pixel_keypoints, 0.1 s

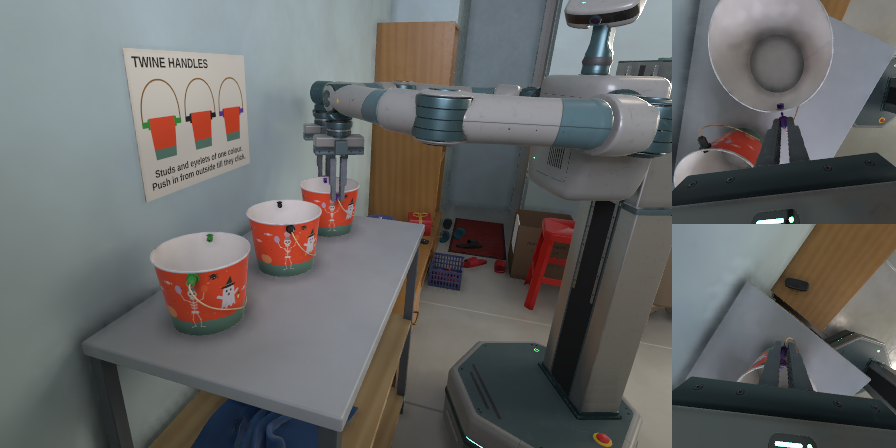R -40 -160 1348, -2 94 35, 98 -4 17, 12. L 4 -77 1131, -2 93 36, 98 -4 17, 12. Base. Camera 470, 2 -93 -35

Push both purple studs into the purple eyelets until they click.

R487371498484426499490427497 L501392502504457502497456503 B500500500
